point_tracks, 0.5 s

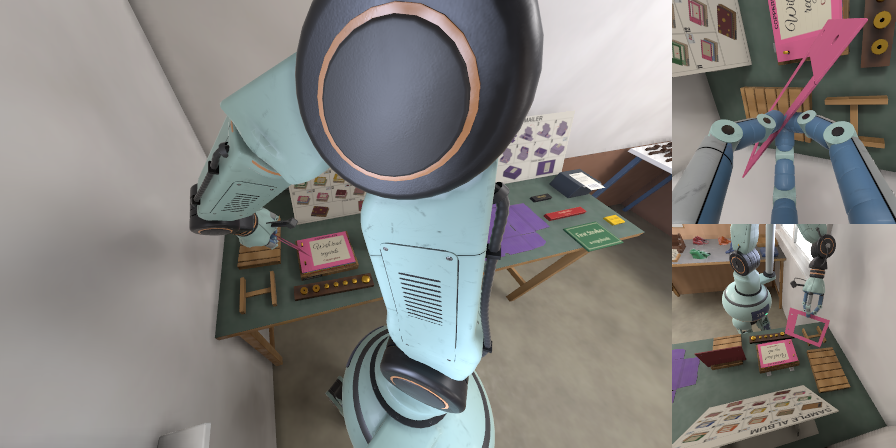R -177 28 614, 9 20 98, -45 88 -14, 0, tips 0 -8 147, 5 5 146, -6 4 145. Base. Head -43 50. Camera 731, 0 -65 -76
0: (250.7, 224.6, 0.497)
1: (272.3, 230.0, 0.615)
2: (268.7, 236.5, 0.612)
3: (0.000, -0.008, 0.147)
4: (0.005, 0.005, 0.146)
5: (-0.006, 0.004, 0.145)
base: (0.000, 0.000, 0.000)
head: (-0.757, 0.865)

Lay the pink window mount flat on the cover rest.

0: (238.0, 292.7, 0.509)
1: (246.4, 269.8, 0.623)
2: (247.5, 276.6, 0.626)
3: (0.000, 0.005, 0.139)
4: (-0.009, -0.005, 0.135)
5: (0.008, -0.004, 0.135)
head: (-0.755, 0.865)
